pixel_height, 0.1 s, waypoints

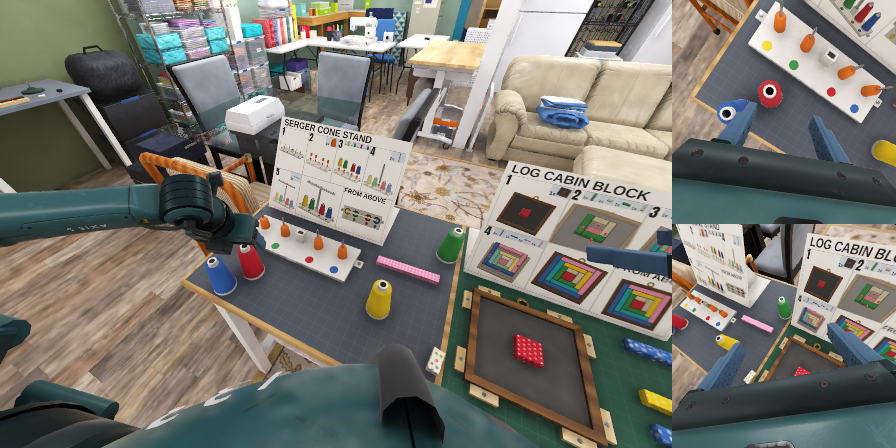R 389 243 211, -17 65 74, 97 0 23, 110. L -202 409 362, 3 91 42, 100 0 -8, 70. Base. Head 12 44. Camera 568, 0 70 72, 100 0 0

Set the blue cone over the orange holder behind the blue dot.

R636245325500500500500 L218245167500501500500 B500500500 E501500
